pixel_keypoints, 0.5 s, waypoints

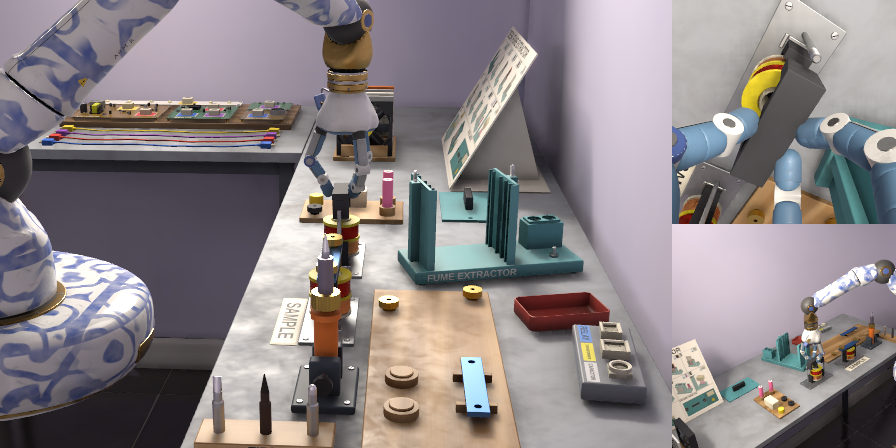R 16 -54 1457, 0 95 30, 100 2 -6, 22, tips 0 -26 147, 13 9 144, -11 9 144. Camera 525, 0 -95 -31

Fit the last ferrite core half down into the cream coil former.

R512336495501450500518451501t500510496i498496498m502491497
